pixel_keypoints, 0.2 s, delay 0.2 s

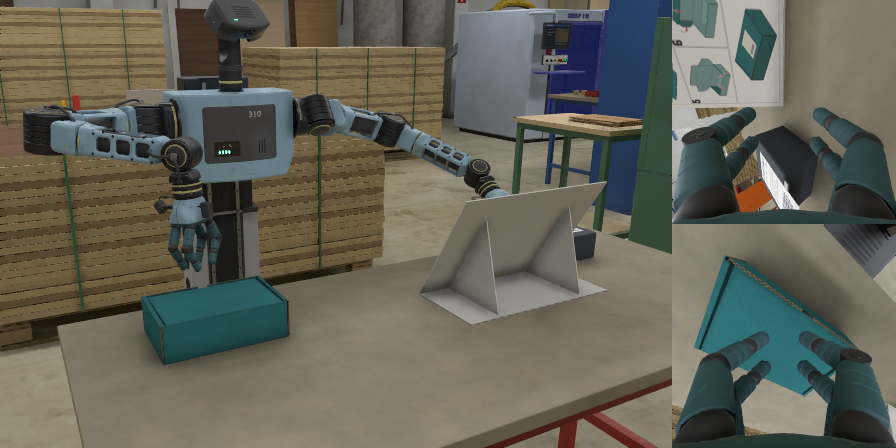R -285 75 1299, 9 97 22, 45 -24 86, 30, tips 19 -23 131, 19 23 131, -19 23 131, -19 -23 131. L 505 16 1760, 38 76 -53, -27 64 72, 59, tips 19 38 131, 19 -37 131, -19 -37 131, -19 38 131. Base. Camera 1388, 0 -96 -28

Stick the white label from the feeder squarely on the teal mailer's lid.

R354468500354558500369548500m500500500r500500500 L656460500671521501686493498t500500500i500500500m500500500r500500500 B467591496
